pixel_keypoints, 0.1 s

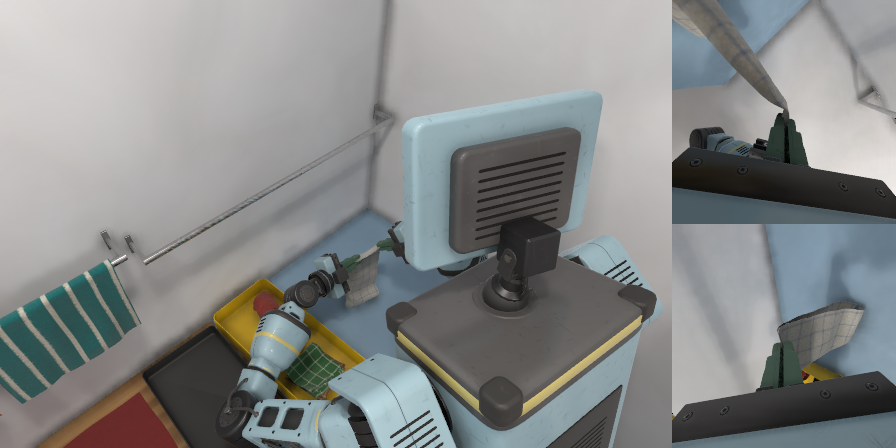R 133 61 1198, -61 13 78, 50 83 25, 2. L 55 101 1171, 69 -38 62, -34 -92 -19, 2. Base. Camera 1099, 2 -72 -70

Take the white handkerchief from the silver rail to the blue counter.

R573523510539522508545535510 L486579509513543508517557509
